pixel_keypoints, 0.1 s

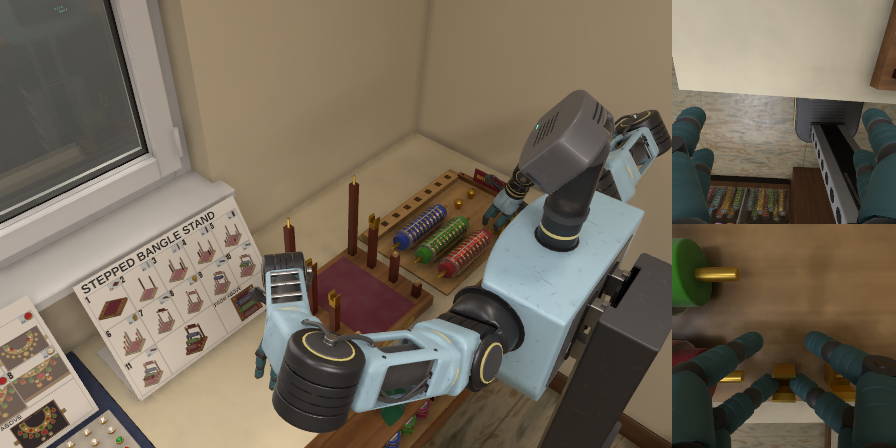R 460 -6 1706, -19 60 78, 69 -48 54, 30, tips 19 -23 131, 19 23 131, -19 12 129, -19 -12 129. L -83 244 1106, 0 75 66, 65 -51 57, 112, tips 19 66 131, 19 -66 131, -19 -66 131, -19 66 131. Base. Camera 1174, 0 -75 -66

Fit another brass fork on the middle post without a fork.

R674456500651502499663488501t500500500i500500500m500490495r500510495 L451631500478661500430727500
